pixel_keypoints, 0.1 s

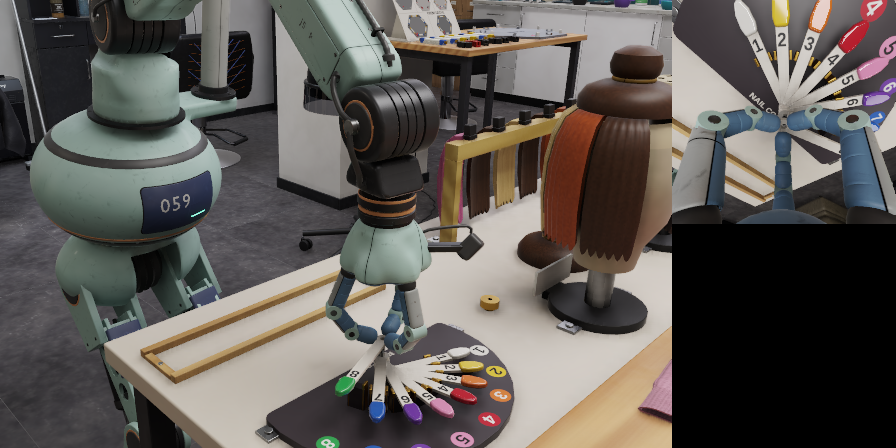R 53 131 750, 1 92 39, -48 35 -80, 11, tips 0 -13 132, 12 5 133, -13 7 133. Base. Camera 448, 1 -93 -36

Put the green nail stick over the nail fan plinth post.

R549530501550669495542682507t500501499i495498497m505498497
